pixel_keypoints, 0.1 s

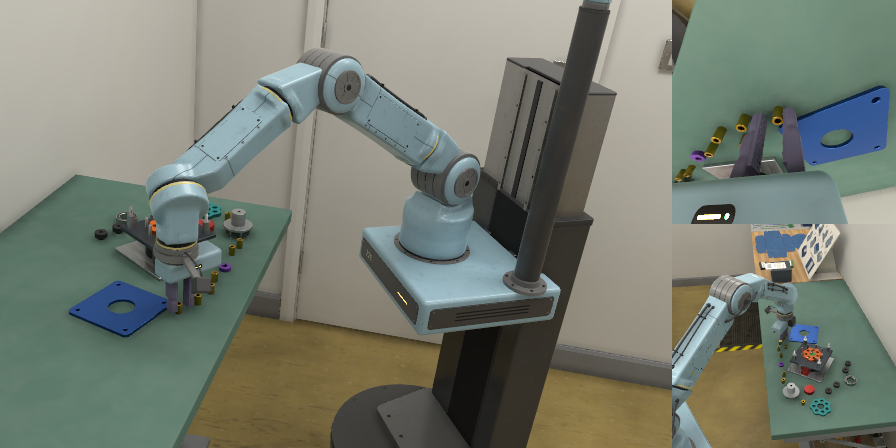R -262 129 1209, -11 89 44, -67 26 -69, 20. Base. Camera 692, 11 -89 -44

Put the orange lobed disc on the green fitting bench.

R341519500351609501327624498 B500500500
